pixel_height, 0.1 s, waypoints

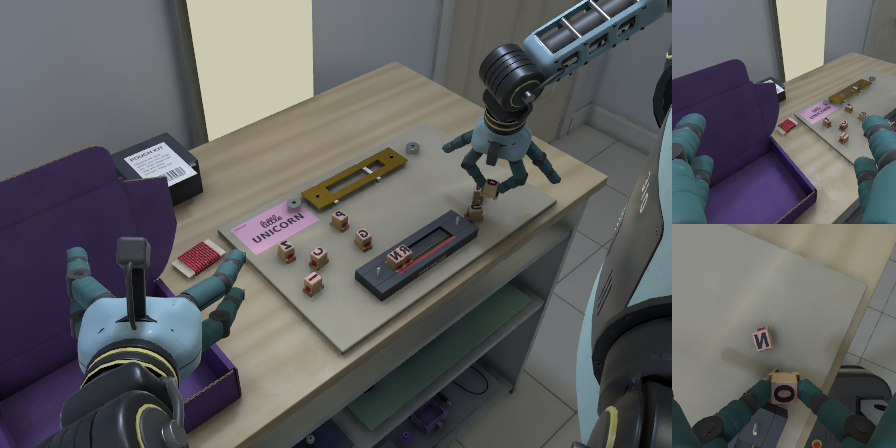R 266 629 791, 13 96 26, 89 0 -45, 112, tips 19 -89 118, 19 89 118, -19 16 131, -19 -16 131. L -150 401 356, -14 34 93, 99 12 11, 112, tips 19 66 131, 19 -66 131, -19 -66 131, -19 66 131. Base. Camera 720, 1 68 73, 100 -1 0

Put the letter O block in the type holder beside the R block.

R454199092500528500500t500501500i500500499m500487495r500513495 L157279319500500500500 B500500500
